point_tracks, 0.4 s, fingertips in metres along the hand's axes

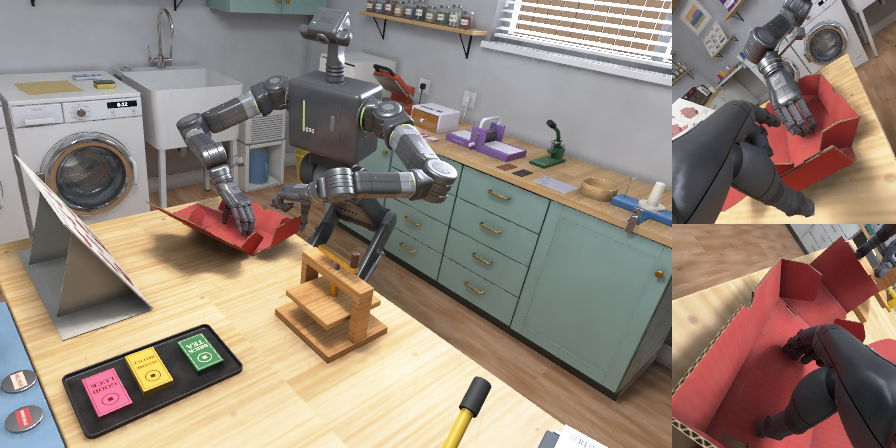R -302 5 1520, -14 92 36, 83 31 -46, 86, tips 15 -5 124, 21 96 125, 4 95 125, -12 97 122, -28 97 106. L -134 -24 1372, -37 72 58, 75 60 -27, 67, tips 16 8 124, 15 -104 124, 6 -43 74, -10 -40 67, -21 -39 60. Base. Camera 1522, 10 -88 -46
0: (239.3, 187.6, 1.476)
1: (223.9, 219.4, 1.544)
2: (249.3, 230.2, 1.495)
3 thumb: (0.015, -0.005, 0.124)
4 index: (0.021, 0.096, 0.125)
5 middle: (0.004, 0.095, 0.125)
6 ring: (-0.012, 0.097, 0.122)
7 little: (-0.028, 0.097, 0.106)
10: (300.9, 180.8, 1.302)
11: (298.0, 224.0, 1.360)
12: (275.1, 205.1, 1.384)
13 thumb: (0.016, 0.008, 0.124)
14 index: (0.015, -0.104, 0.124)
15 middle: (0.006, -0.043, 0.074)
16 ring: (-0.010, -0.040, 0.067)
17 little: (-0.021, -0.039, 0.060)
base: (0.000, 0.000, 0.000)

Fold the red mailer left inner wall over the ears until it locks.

0: (238.6, 188.1, 1.479)
1: (223.7, 220.0, 1.546)
2: (248.4, 230.4, 1.499)
3 thumb: (0.015, -0.002, 0.125)
4 index: (0.021, 0.095, 0.125)
5 middle: (0.004, 0.096, 0.125)
7 little: (-0.027, 0.097, 0.106)
10: (301.4, 177.8, 1.296)
11: (298.0, 220.9, 1.355)
12: (276.1, 202.7, 1.378)
13 thumb: (0.015, 0.004, 0.125)
14 index: (0.015, -0.097, 0.126)
16 ring: (-0.010, -0.040, 0.066)
